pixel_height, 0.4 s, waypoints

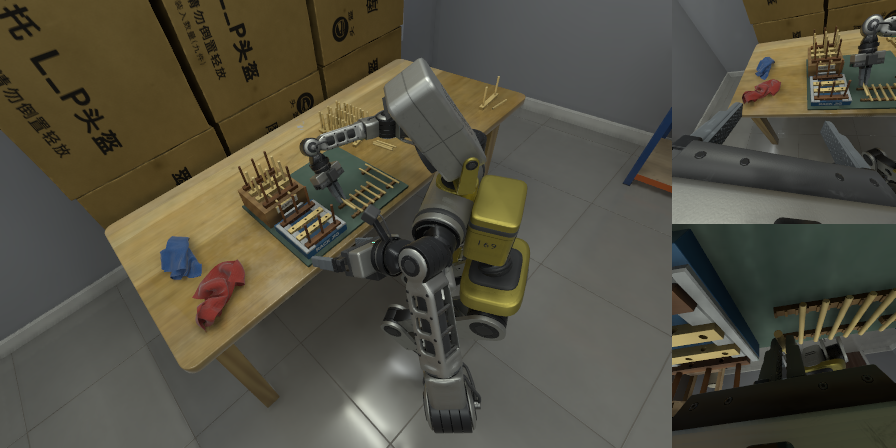R -97 843 883, 39 85 -35, 67 0 74, 7. L -68 565 433, -70 50 52, 71 36 61, 110. Base. Camera 912, -10 74 67, 99 13 0

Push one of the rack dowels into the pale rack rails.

R337192098524473534493 L339251347 B500500500
